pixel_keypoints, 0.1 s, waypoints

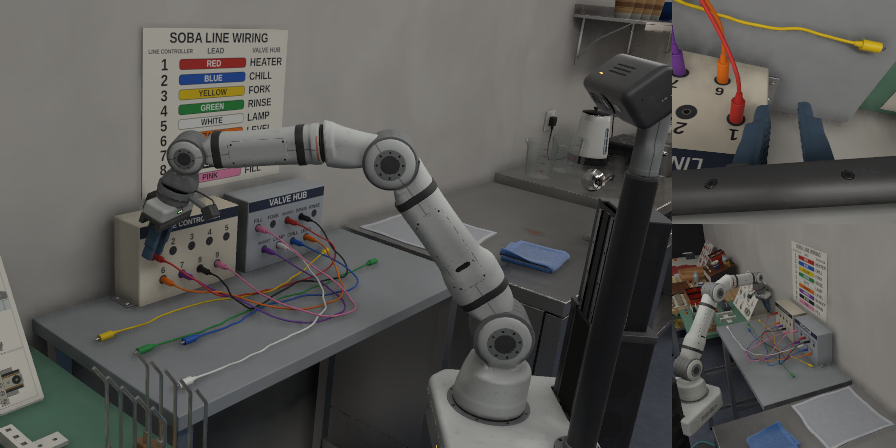R -361 52 1437, -40 83 40, -34 27 -90, 23. Base. Camera 681, 9 -94 -32

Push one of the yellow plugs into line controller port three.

R334467495320539493309550492 B500500500
